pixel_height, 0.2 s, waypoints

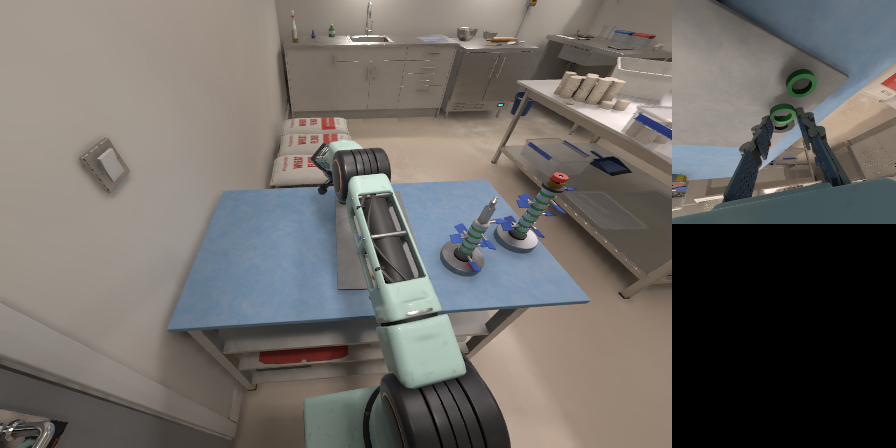R 81 631 805, 42 82 39, -69 0 73, 40. Base. Camera 680, 0 71 71, 100 0 0

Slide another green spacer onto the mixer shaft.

R366183123499500500490 B500500500
